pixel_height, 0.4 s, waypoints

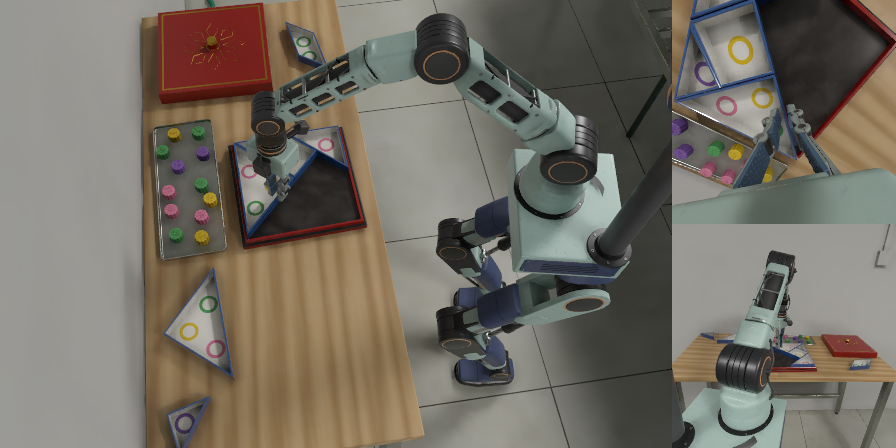R -143 1310 812, -2 100 1, 84 2 -54, 14. Base. Camera 1378, -1 88 48, 100 1 0

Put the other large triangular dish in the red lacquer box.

R290212077499448499508
